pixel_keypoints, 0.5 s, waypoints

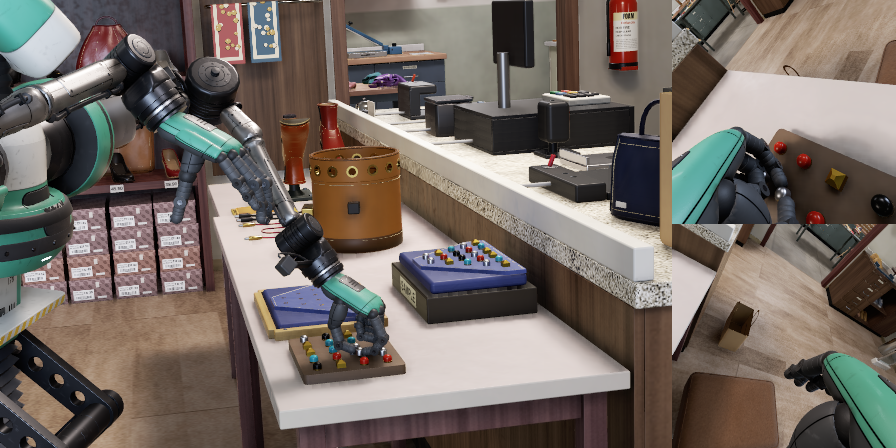R -148 -14 1434, 6 98 20, 99 -2 -16, 96, tips 15 -12 123, 21 106 124, 4 106 125, -13 107 122, -28 104 102. L 40 217 1824, 5 98 19, -93 -3 36, 2, tips 18 -34 106, 19 -58 108, 6 -44 69, -10 -40 61, -21 -40 55. Camera 590, -6 -98 -20

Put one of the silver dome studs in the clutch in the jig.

R378344500 L506542523504645522514646524t500494498i501507497m500500495r500499496l500499497
